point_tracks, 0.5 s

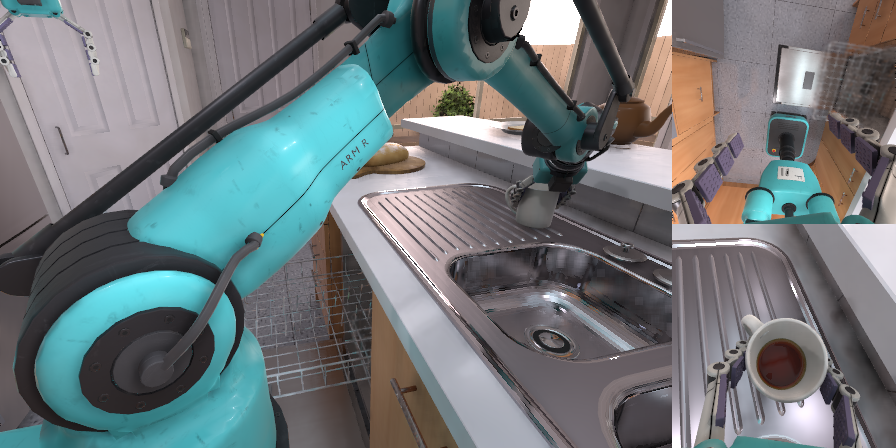R 486 -55 791, 19 45 87, 96 8 -26, 76. L -562 -298 659, 3 91 40, 85 -24 48, 116. Camera 1240, -3 -91 -40
0: (554.7, 171.4, 0.686)
1: (513.3, 199.1, 0.803)
2: (557.6, 201.6, 0.778)
10: (32.8, 5.4, 0.610)
11: (97.2, 74.8, 0.691)
12: (12.8, 76.6, 0.627)

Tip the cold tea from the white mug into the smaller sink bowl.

0: (559.8, 157.4, 0.664)
1: (518.8, 188.1, 0.780)
2: (559.8, 190.1, 0.758)
10: (32.9, 5.4, 0.610)
11: (97.2, 74.8, 0.691)
12: (12.8, 76.6, 0.627)
